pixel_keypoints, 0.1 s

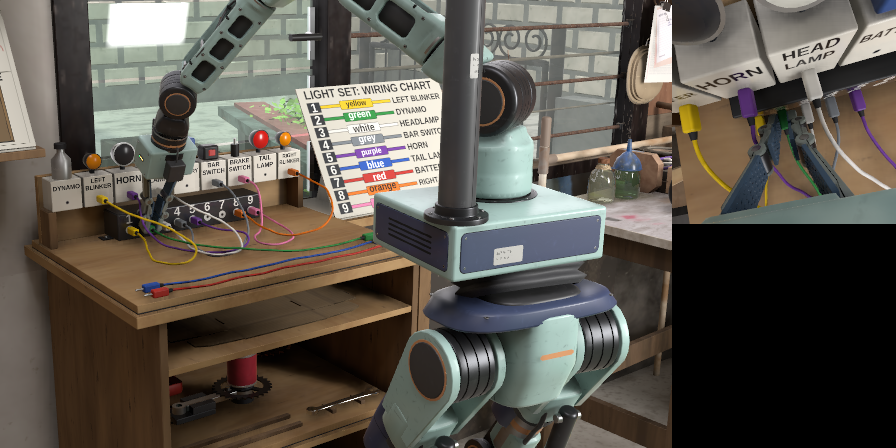R -352 -6 1838, -27 78 56, 80 -14 59, 12. Camera 530, 1 -97 -26

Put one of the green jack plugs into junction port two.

R327418500304496497327491502
